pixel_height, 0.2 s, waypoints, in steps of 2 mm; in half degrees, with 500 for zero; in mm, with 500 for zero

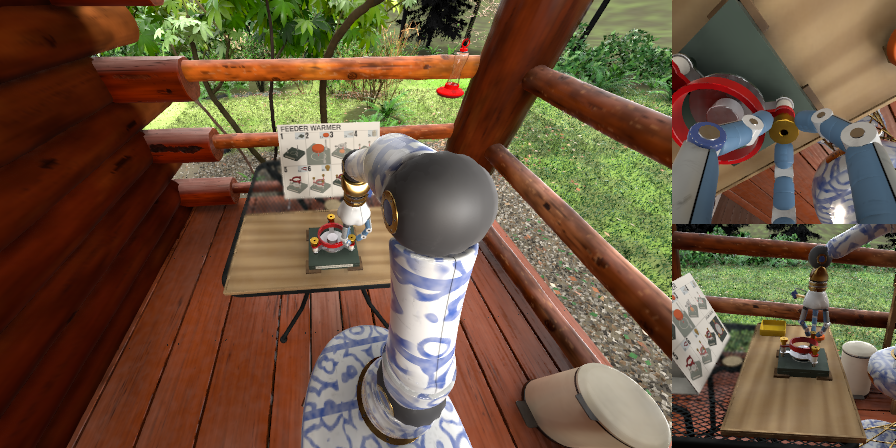R 49 532 448, 0 100 0, 48 0 -88, 23, tips 0 -19 148, 17 10 147, -17 10 147. Camera 1378, 0 73 69, 100 0 0

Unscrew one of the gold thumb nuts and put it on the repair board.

R351236422500501500484t500508496i493496496m507496496
